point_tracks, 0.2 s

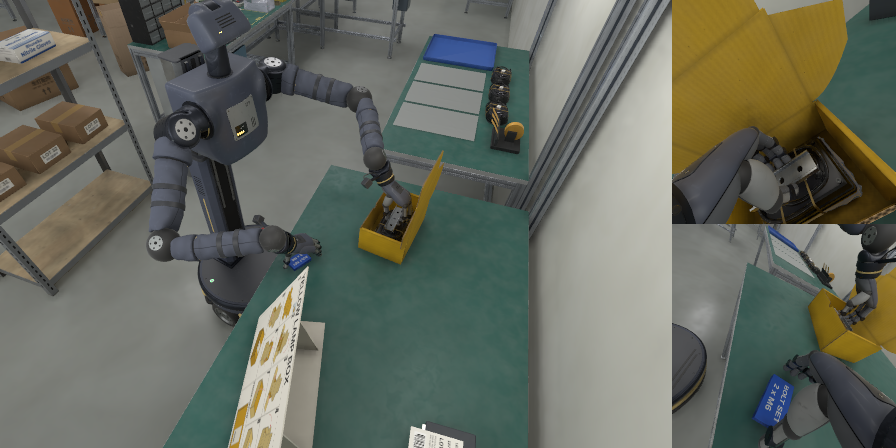R -119 106 1238, -8 64 77, 75 -47 47, 94, tips 15 -8 124, 21 101 125, 4 101 125, -13 102 122, -27 98 106. L 197 -16 1287, -6 74 66, -89 -34 30, 27, tips 15 -24 125, 21 -66 126, 5 -66 125, -12 -66 121, -28 -62 109. Base. Camera 1797, 2 -69 -72
0: (298.7, 232.9, 1.146)
1: (284.3, 264.9, 1.211)
2: (312.0, 247.0, 1.265)
3: (0.015, -0.008, 0.124)
4: (0.021, 0.101, 0.125)
5: (0.004, 0.101, 0.125)
6: (-0.013, 0.102, 0.122)
7: (-0.027, 0.098, 0.106)
10: (399.3, 189.6, 1.208)
11: (386.7, 215.8, 1.294)
12: (399.6, 220.5, 1.280)
13: (0.015, -0.024, 0.125)
14: (0.021, -0.066, 0.126)
15: (0.005, -0.066, 0.125)
16: (-0.012, -0.066, 0.121)
17: (-0.028, -0.062, 0.109)
base: (0.000, 0.000, 0.000)

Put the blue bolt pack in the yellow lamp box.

0: (298.8, 234.9, 1.153)
1: (284.5, 266.6, 1.218)
2: (312.1, 248.8, 1.271)
3: (0.015, -0.007, 0.124)
7: (-0.028, 0.100, 0.105)
10: (398.8, 192.3, 1.216)
11: (388.4, 218.9, 1.300)
12: (397.1, 222.0, 1.291)
13: (0.015, -0.046, 0.119)
14: (0.020, -0.054, 0.122)
15: (0.005, -0.059, 0.123)
16: (-0.012, -0.063, 0.120)
17: (-0.028, -0.063, 0.109)
